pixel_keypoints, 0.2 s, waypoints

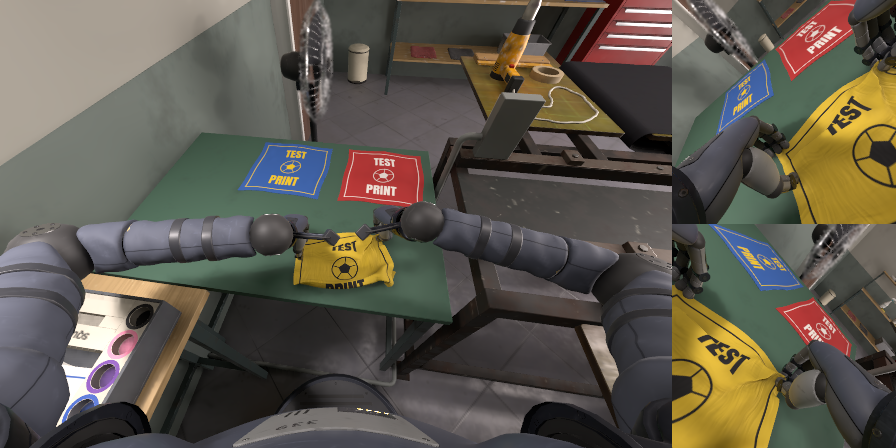R 117 37 660, 0 61 79, -22 -77 59, 0, tips 19 47 120, 16 60 126, 3 45 124, -13 47 122, -27 49 109. L -88 58 643, 0 62 79, -6 78 -62, 38, tips 14 -19 124, 21 -72 125, 4 -72 125, -13 -72 122, -27 -75 109. Base. Head 0 52. Camera 558, 0 -62 -79

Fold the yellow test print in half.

R550476503544525502542516503t501522487i503478491m502493495r500500500l500500500 L459488505463544510467521500t500495500i500505500m500505500r500506500l500504500 B500500500 E499500
